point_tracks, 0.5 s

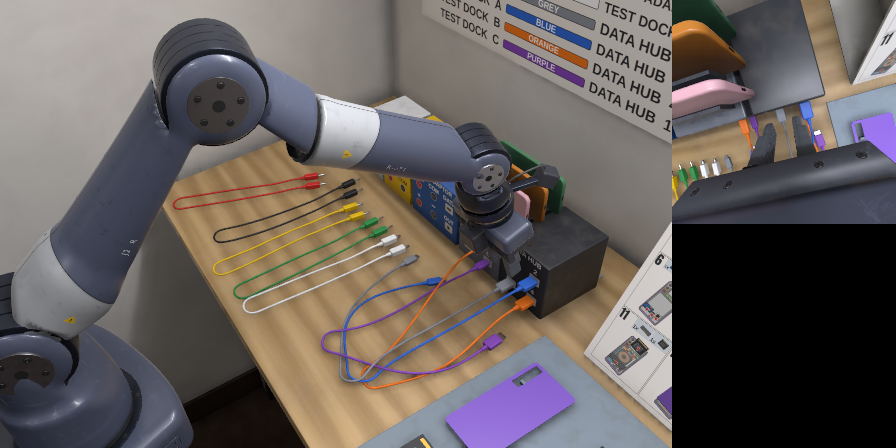R 247 54 926, 35 59 72, 50 53 -68, 26. Camera 771, -9 -75 -66
0: (488.8, 209.9, 0.839)
1: (492.7, 250.7, 0.942)
2: (514.0, 268.7, 0.911)

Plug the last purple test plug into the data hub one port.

0: (481.6, 243.3, 0.781)
1: (485.4, 283.8, 0.883)
2: (507.9, 304.3, 0.852)
